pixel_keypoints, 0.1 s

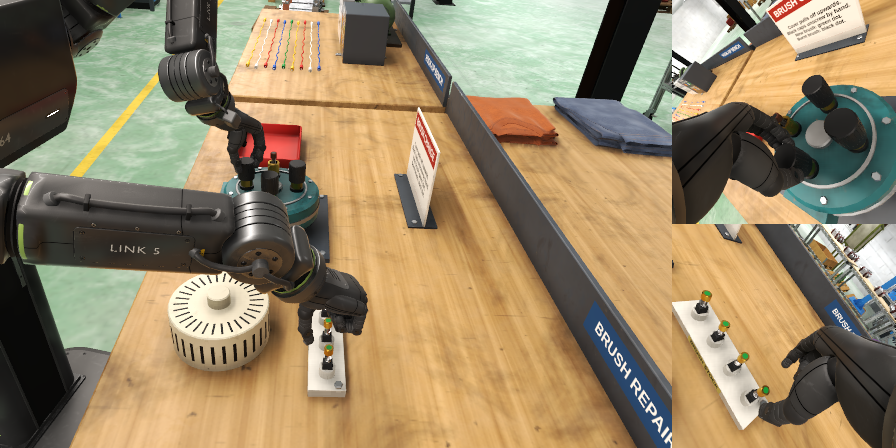R -6 134 624, -7 83 56, 91 -18 38, 30, tips 13 10 105, 12 69 105, 5 37 62, -9 33 56, -18 33 50. L -161 -108 889, -8 82 56, -59 42 -69, 22, tips 13 -21 104, 20 -55 105, 6 -56 105, -9 -35 47, -18 -35 42. Base. Camera 1435, 7 -82 -56

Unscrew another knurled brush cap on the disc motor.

R501544500475666499514649502t500500500i500501500m500500500r500500500l500500500 L408313497406415501414404494t500499500i500500500m500500500r500500500l500500500
